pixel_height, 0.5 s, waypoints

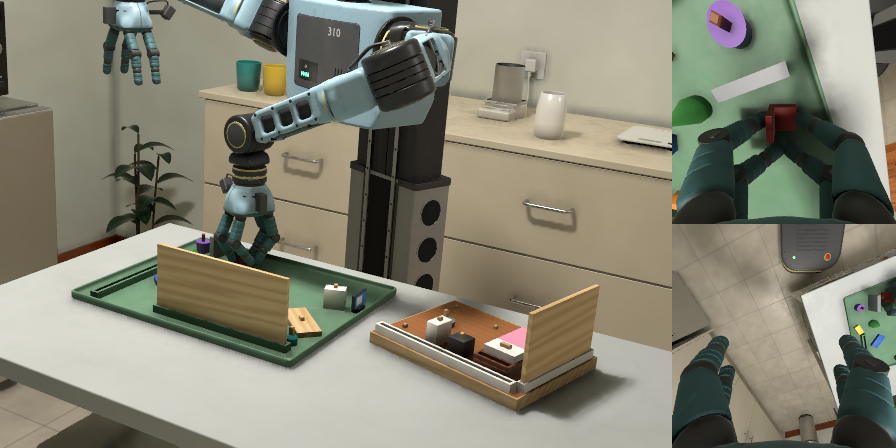R -375 283 1751, 0 100 0, 63 0 -78, 112, tips 19 -66 131, 19 66 131, -19 66 131, -19 -66 131. L -120 556 1513, 2 100 -3, 81 0 58, 23, tips 19 18 131, 19 -21 131, -19 -7 127, -19 7 127. Base. Camera 577, 2 31 95, 100 -6 0

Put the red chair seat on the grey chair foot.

R130071294 L271236072500457499486t500498500i500506499m500494502r500505502 B500500500
